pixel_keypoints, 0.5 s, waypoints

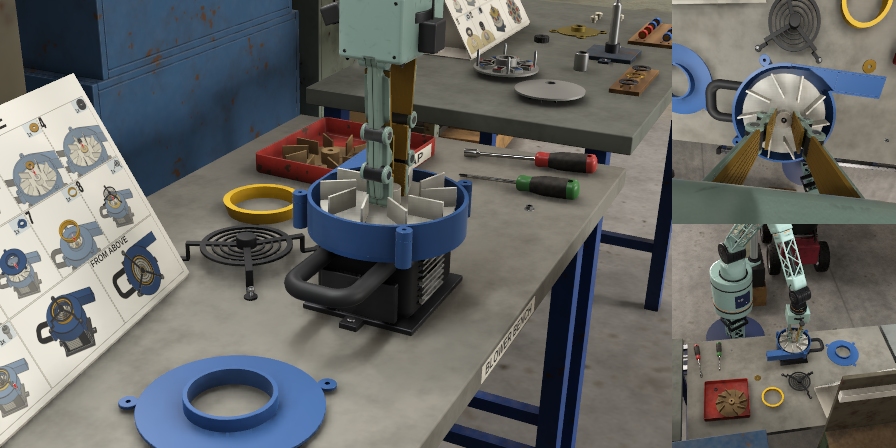R 64 -53 1232, -1 92 40, 47 -35 81, 31. Base. Camera 603, 0 -92 -40

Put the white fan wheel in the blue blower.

R553310505542457507557441501 B500500500
